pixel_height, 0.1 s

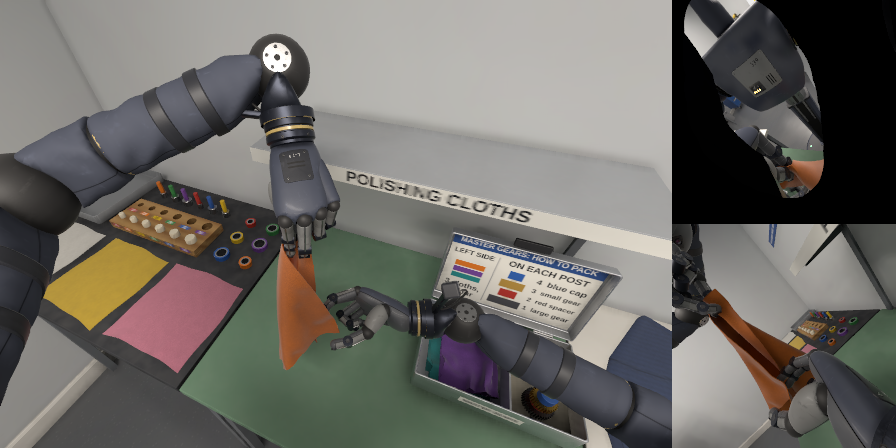R -10 466 240, -85 16 -50, -51 0 86, 35, tips 15 21 124, 24 72 125, 6 72 125, -10 40 66, -21 39 59. L -54 299 275, 0 100 0, -27 0 96, 0, tips 14 -42 126, 24 -49 125, 7 -49 126, -10 -43 56, -22 -41 51. Head 0 43. Camera 721, 0 68 73, 100 0 0

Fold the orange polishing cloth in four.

R329329255500500500501t500500500i500500500m500500500r500500500l500500500 L295246422500500500501t504466484i495514493m498516491r499500500l501501501
